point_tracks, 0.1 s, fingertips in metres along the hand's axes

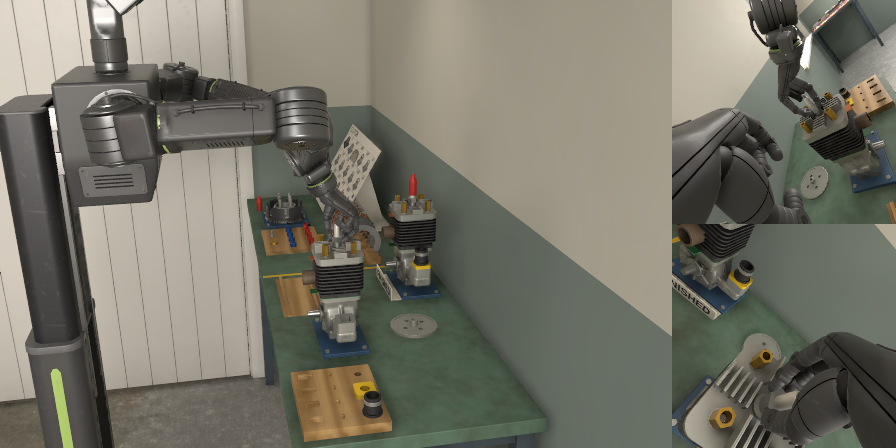R 3 27 1517, -15 94 32, 98 9 20, 14, tips 13 25 104, 20 51 105, 5 53 105, -8 35 47, -18 35 43. L -75 -113 1693, 18 98 7, -50 3 86, 18, tips 14 -18 90, 14 -60 91, 5 -36 62, -8 -34 55, -18 -32 50. Base. Camera 776, -2 -94 -34
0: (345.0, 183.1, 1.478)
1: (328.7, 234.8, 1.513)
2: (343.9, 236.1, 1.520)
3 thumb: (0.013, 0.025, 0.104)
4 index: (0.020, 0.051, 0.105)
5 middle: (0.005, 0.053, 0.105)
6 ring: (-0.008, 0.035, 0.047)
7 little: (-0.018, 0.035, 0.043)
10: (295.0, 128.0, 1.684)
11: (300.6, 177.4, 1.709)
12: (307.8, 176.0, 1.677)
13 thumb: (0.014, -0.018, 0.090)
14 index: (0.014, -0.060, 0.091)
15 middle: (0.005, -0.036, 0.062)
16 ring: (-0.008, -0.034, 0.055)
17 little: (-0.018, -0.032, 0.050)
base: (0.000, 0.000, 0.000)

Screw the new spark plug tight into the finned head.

0: (343.8, 185.0, 1.467)
1: (332.2, 234.7, 1.519)
2: (340.4, 237.3, 1.512)
3 thumb: (0.013, 0.036, 0.101)
4 index: (0.019, 0.045, 0.103)
5 middle: (0.005, 0.046, 0.103)
10: (295.0, 127.7, 1.684)
11: (300.6, 177.1, 1.710)
12: (307.9, 175.7, 1.676)
15 middle: (0.005, -0.037, 0.062)
17 little: (-0.017, -0.033, 0.050)
